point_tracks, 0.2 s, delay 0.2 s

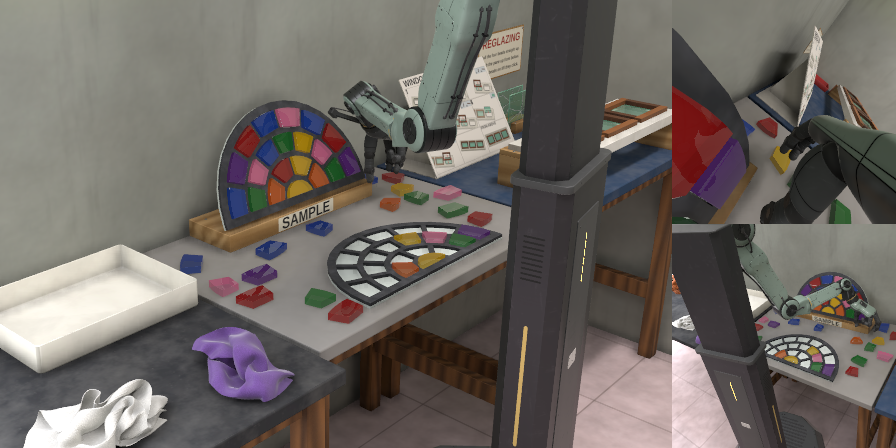R 123 -142 2535, 0 92 39, 63 -30 72, 81, tips 19 6 149, 31 106 150, 8 106 150, -13 49 80. Base. Camera 927, 1 -92 -39
0: (381.8, 127.2, 2.489)
1: (369.5, 175.2, 2.499)
2: (391.8, 165.4, 2.572)
3: (0.019, 0.006, 0.149)
4: (0.031, 0.106, 0.150)
5: (0.008, 0.106, 0.150)
6: (-0.013, 0.049, 0.080)
base: (0.000, 0.000, 0.000)

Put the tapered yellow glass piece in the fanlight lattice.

0: (388.2, 126.1, 2.502)
1: (374.2, 173.4, 2.516)
2: (399.5, 164.5, 2.582)
